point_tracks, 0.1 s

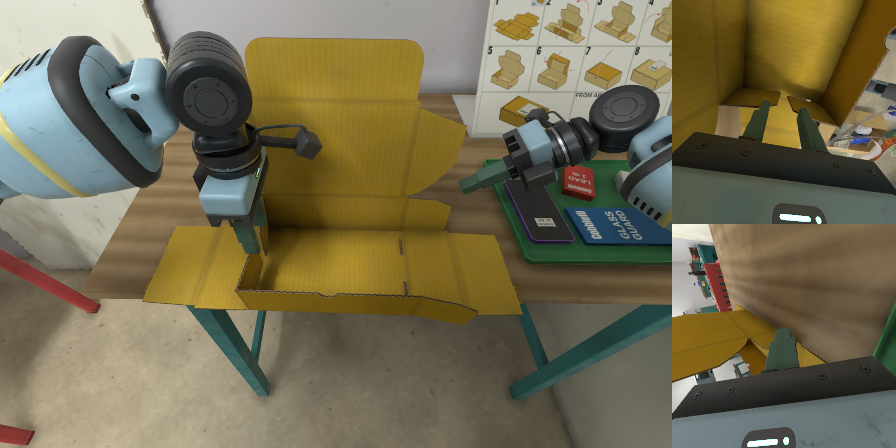R 221 -65 536, -80 37 47, 59 38 71, 0. L -113 11 446, 1 66 75, -3 75 -66, 39. Base. Head 0 50. Camera 1251, 0 -64 -76
0: (547.3, 150.2, 0.479)
1: (465.5, 181.3, 0.528)
2: (469.0, 186.9, 0.543)
10: (232.6, 161.5, 0.356)
11: (249.5, 247.7, 0.427)
12: (257.9, 215.1, 0.466)
base: (0.000, 0.000, 0.000)
head: (-0.001, 0.873)

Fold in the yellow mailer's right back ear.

0: (523.2, 162.4, 0.491)
1: (444.0, 187.3, 0.542)
2: (448.1, 193.8, 0.556)
10: (235.6, 170.9, 0.369)
11: (250.2, 254.6, 0.438)
12: (258.8, 221.2, 0.479)
head: (-0.002, 0.873)
